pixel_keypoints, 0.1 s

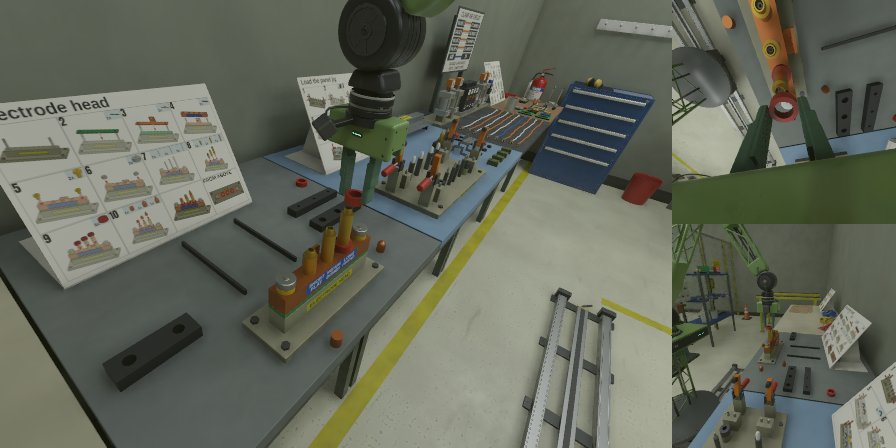R 33 -45 544, -11 83 55, -78 -42 46, 34. Base. Camera 446, 12 -83 -55

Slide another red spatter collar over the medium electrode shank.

R513364437507477458498470431 B500500500
